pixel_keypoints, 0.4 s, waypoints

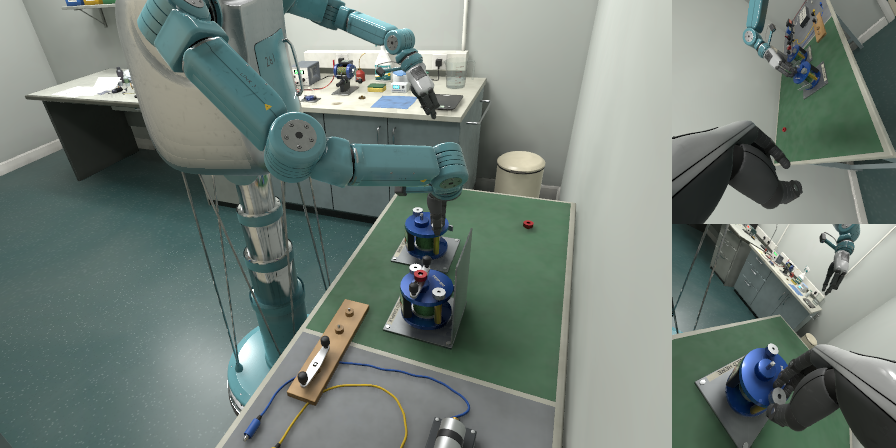R 228 3 999, 9 84 53, 23 -54 81, 19, tips 15 30 124, 24 64 126, 6 63 126. L 277 -326 1303, 41 72 56, -25 -50 83, 11, tips 16 -28 124, 16 -65 125, 6 -43 74. Base. Camera 656, -9 -84 -53

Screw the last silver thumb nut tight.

R601430501597504510602497492t502516495i499493498m500493497 Lt500500500i500501500m500500499 B500500500
